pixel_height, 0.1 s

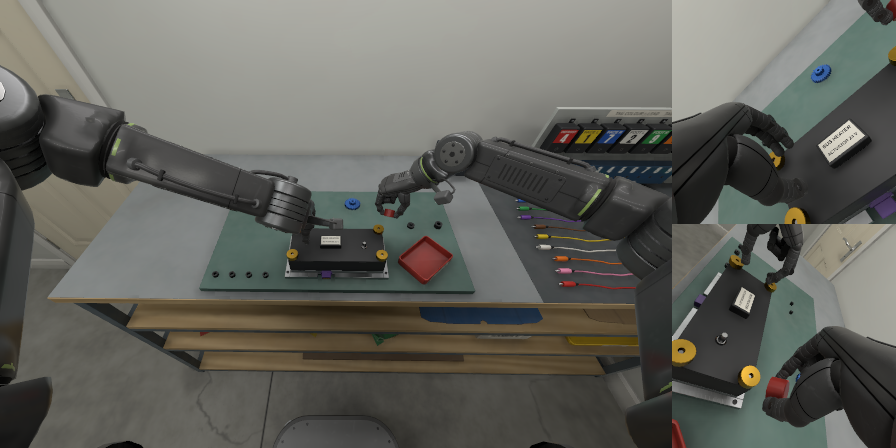R 123 434 415, 0 100 0, -94 0 34, 11, tips 13 22 104, 14 53 105, 5 38 52, -9 35 47, -18 35 43. L -63 440 361, 0 100 0, -1 0 -100, 33, tips 13 -17 105, 20 -62 105, 5 -62 105, -8 -34 56, -18 -33 50. Base. Head 0 49. Camera 561, 0 75 66, 100 0 0

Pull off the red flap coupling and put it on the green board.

R392207125522499492489t501511497i501490497m500500501r500500500l500500500 L307231121500500500501t500501499i500500501m500500500r500500500l500500500 B500500500 E500500
